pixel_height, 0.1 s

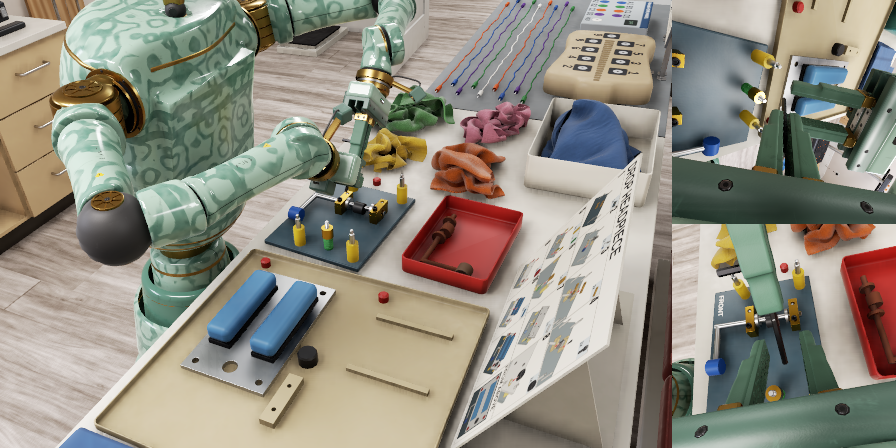R -12 578 968, 32 67 67, 90 0 -44, 30. L 4 553 1006, -28 75 -60, -33 -67 -67, 4. Base. Camera 737, -3 57 82, 100 6 0

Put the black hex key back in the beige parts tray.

R347179156500500500500 L355155184500500500496 B500500500
